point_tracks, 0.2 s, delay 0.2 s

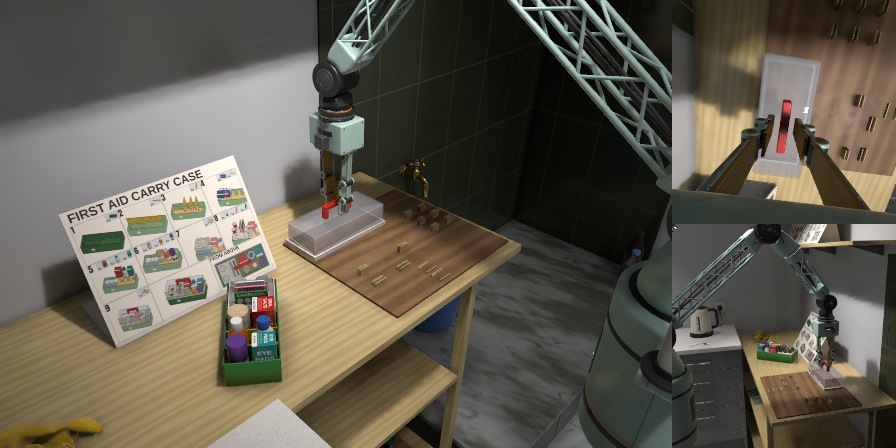R 3 -59 1512, 1 85 52, 69 38 -62, 39. Camera 847, 0 -85 -52
0: (335.7, 159.8, 1.449)
1: (328.4, 197.1, 1.530)
2: (343.7, 204.8, 1.493)

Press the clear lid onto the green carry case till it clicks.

0: (335.8, 161.1, 1.451)
1: (333.3, 200.7, 1.520)
2: (338.8, 203.5, 1.507)
